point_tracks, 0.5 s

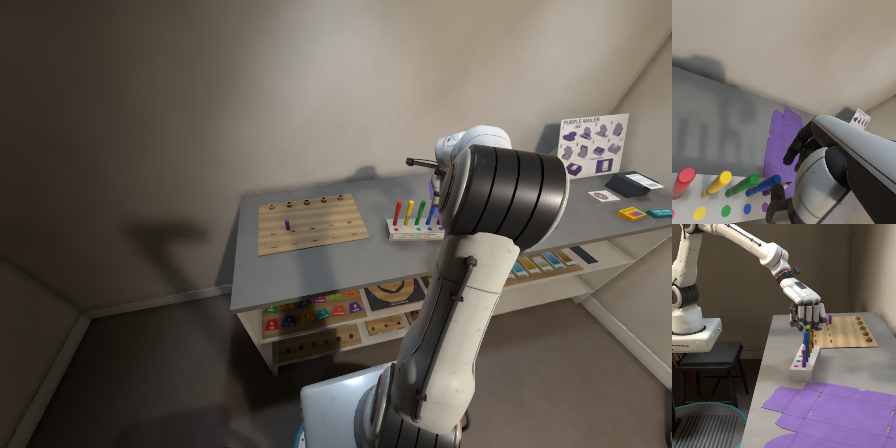R 373 -93 892, 11 72 69, 44 -65 62, 20, tips 25 34 161, 25 90 156, 9 61 105, -14 57 93, -31 55 85. Base. Camera 1519, 0 -72 -69
0: (442.9, 169.2, 0.810)
1: (435.4, 200.9, 0.880)
2: (437.4, 194.5, 0.905)
3: (0.025, 0.034, 0.161)
4: (0.025, 0.090, 0.156)
5: (0.009, 0.061, 0.105)
6: (-0.014, 0.057, 0.093)
7: (-0.031, 0.055, 0.085)
base: (0.000, 0.000, 0.000)

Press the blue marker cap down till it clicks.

0: (440.1, 177.0, 0.822)
1: (433.2, 206.9, 0.895)
2: (434.8, 201.8, 0.914)
3: (0.025, 0.043, 0.154)
5: (0.008, 0.062, 0.105)
6: (-0.014, 0.057, 0.094)
7: (-0.030, 0.055, 0.085)
